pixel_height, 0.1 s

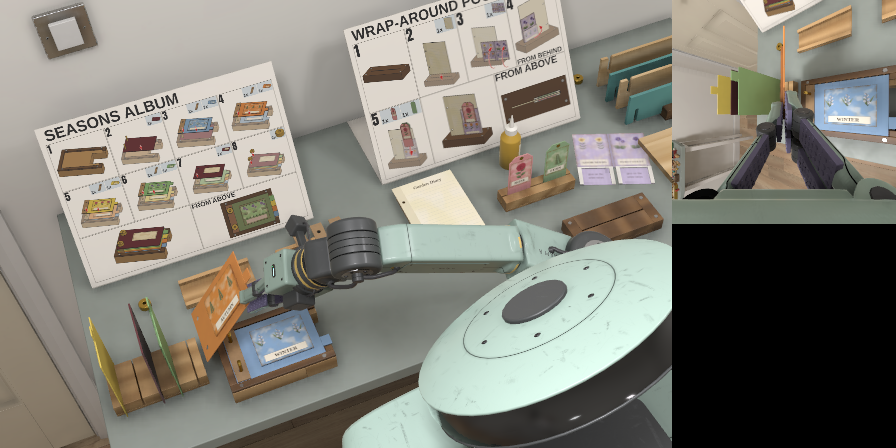R -230 1142 845, -68 70 24, 74 62 27, 1. Base. Camera 1337, -7 76 65, 100 9 0

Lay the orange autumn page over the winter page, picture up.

R270296184493500517499
